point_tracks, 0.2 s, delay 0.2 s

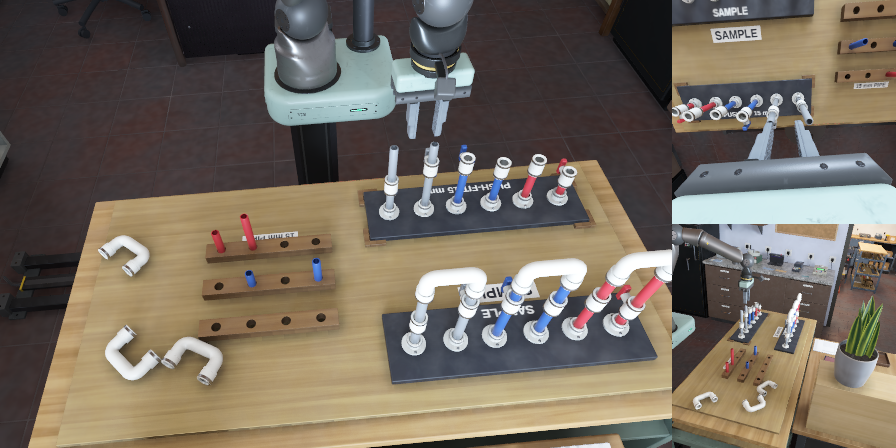R 143 -156 800, 4 60 80, -99 11 -4, 30. Base. Camera 803, -4 -60 -80
0: (432.2, 63.5, 0.704)
1: (438.6, 125.5, 0.801)
2: (408.1, 128.7, 0.799)
base: (0.000, 0.000, 0.000)

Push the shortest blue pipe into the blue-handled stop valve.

0: (374.4, 78.8, 0.671)
1: (387.6, 141.0, 0.769)
2: (356.1, 146.0, 0.764)
